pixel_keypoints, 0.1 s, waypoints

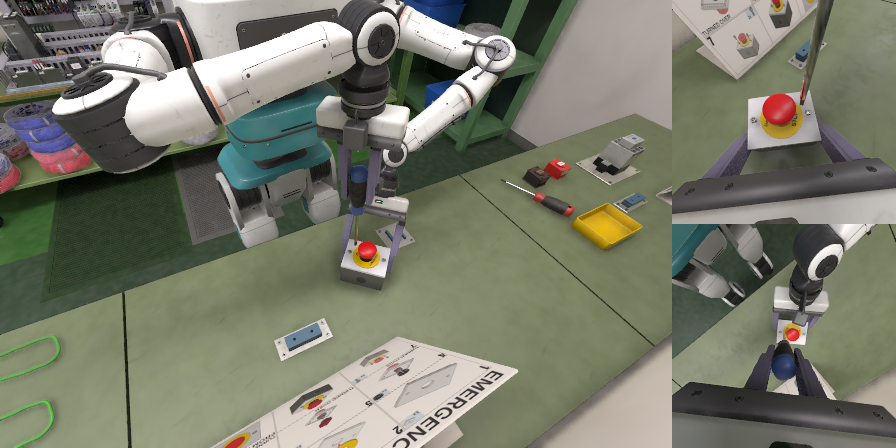R 41 -57 551, 1 66 75, 95 23 -22, 35. L 73 90 727, -18 95 24, -96 -22 15, 101. Base. Camera 638, 3 -65 -76

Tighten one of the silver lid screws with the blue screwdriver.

R523379523513458514523462529 L539482500507545499551562501 B500500500
